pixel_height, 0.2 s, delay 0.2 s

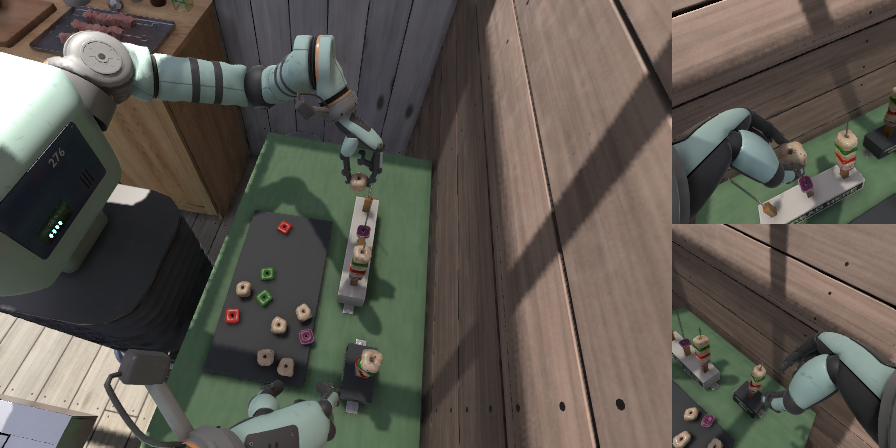R -17 377 23, -1 91 42, 100 0 1, 19, tips 13 17 104, 13 62 105, 5 36 62. L 67 463 366, -7 89 -45, -99 0 15, 12, tips 13 -22 104, 14 -56 105, 5 -37 53. Base. Camera 751, 5 86 51, 100 -6 0

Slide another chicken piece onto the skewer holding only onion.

R299389373500500500501t500500500i500500500m500500499 L374184282500504499488t503480494i502519493m500500500 B500500500
